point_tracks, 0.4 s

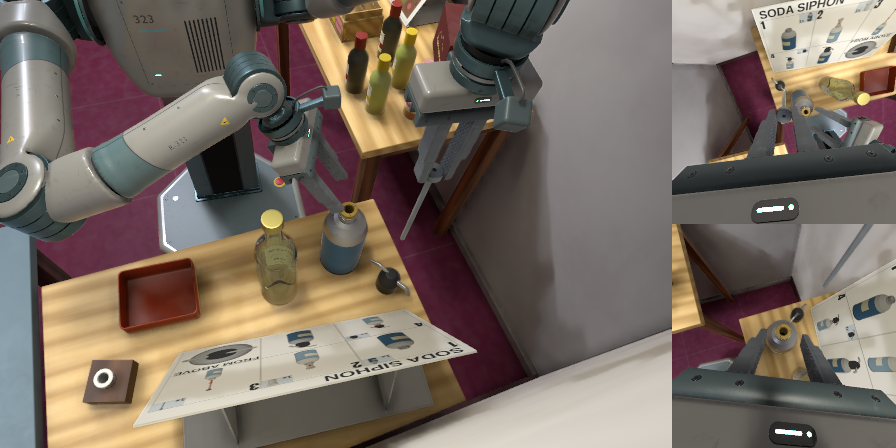R 2 -61 776, 43 49 76, -11 86 -49, 60. L 133 -74 583, -8 48 87, -98 14 -17, 25. Base. Camera 922, 8 -49 -87
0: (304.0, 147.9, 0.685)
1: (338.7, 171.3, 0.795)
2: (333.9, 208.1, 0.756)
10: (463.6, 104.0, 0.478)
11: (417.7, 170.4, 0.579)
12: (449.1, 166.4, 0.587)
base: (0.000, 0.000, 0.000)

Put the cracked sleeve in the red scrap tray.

0: (317.6, 165.4, 0.720)
1: (349.0, 185.5, 0.831)
2: (345.0, 221.3, 0.792)
10: (463.3, 104.0, 0.478)
11: (421.0, 170.0, 0.580)
12: (445.7, 166.8, 0.586)
